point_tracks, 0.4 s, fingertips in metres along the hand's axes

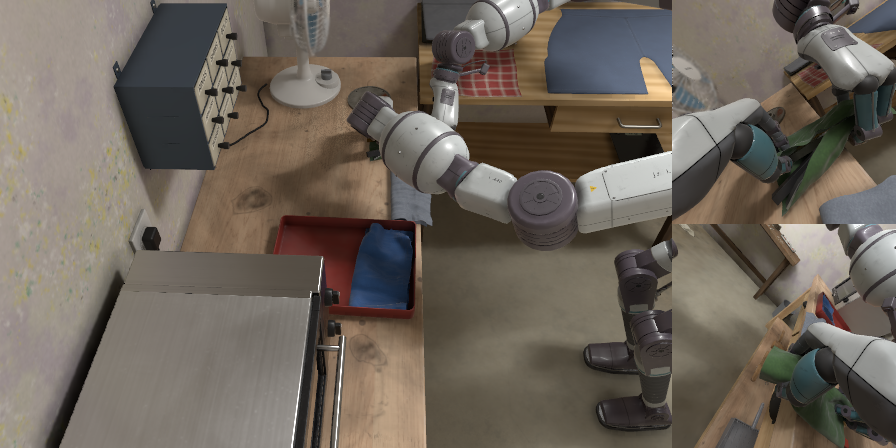R 257 -212 1588, -22 64 74, -9 74 -67, 10, tips 21 43 153, 30 73 155, 6 73 154. L 119 -229 1565, 7 49 87, -6 87 -49, 2, tips 22 -46 152, 30 -67 153, 6 -69 154. Base. Camera 1855, -4 -67 -74
0: (447.9, 108.0, 1.499)
1: (431.7, 139.6, 1.598)
2: (432.0, 147.0, 1.578)
3 thumb: (0.021, 0.043, 0.153)
4 index: (0.030, 0.073, 0.155)
5 middle: (0.006, 0.073, 0.154)
10: (380.5, 104.9, 1.460)
11: (380.4, 138.7, 1.559)
12: (380.6, 132.0, 1.570)
13 thumb: (0.022, -0.046, 0.152)
14 index: (0.030, -0.067, 0.153)
15 middle: (0.006, -0.069, 0.154)
base: (0.000, 0.000, 0.000)

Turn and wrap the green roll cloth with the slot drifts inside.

0: (447.7, 108.1, 1.500)
1: (431.6, 139.7, 1.598)
2: (431.8, 147.0, 1.578)
5 middle: (0.005, 0.073, 0.154)
10: (380.5, 102.6, 1.466)
11: (380.6, 140.8, 1.556)
12: (381.0, 129.4, 1.577)
13 thumb: (0.022, -0.039, 0.154)
14 index: (0.030, -0.079, 0.155)
15 middle: (0.006, -0.079, 0.155)
